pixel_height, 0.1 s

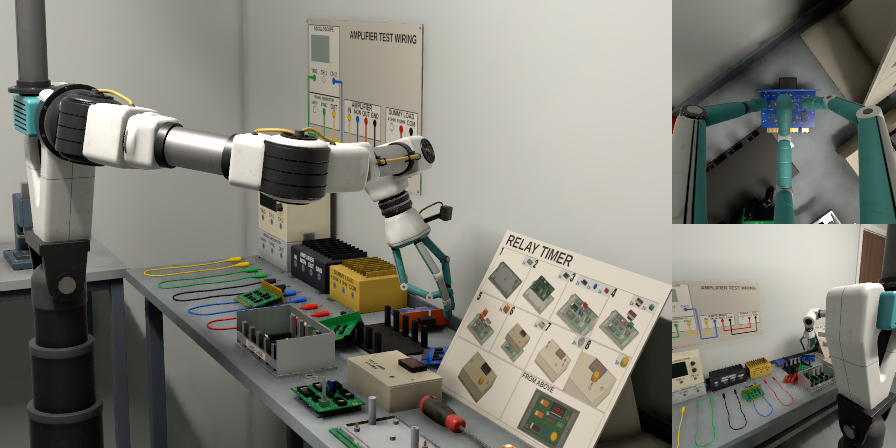R 193 582 1980, 39 92 -7, -61 20 -76, 49, tips 0 -31 200, 27 15 199, 27 -15 165. Base. Camera 676, 0 21 98, 100 0 0

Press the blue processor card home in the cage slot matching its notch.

R458330060495500497499t500499500i500500500m500500500 B500500500
